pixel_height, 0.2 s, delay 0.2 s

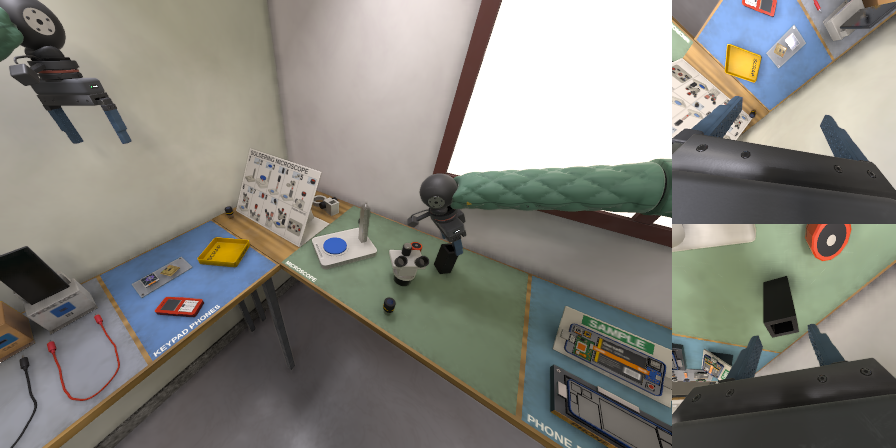R 355 460 510, 47 88 5, -12 0 99, 65. L -572 164 559, 0 100 0, -100 0 1, 110. Base. Head 0 37. Camera 579, 0 61 80, 100 0 0

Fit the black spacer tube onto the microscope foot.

R450243112500499500500 L099137415 B500500500 E501500
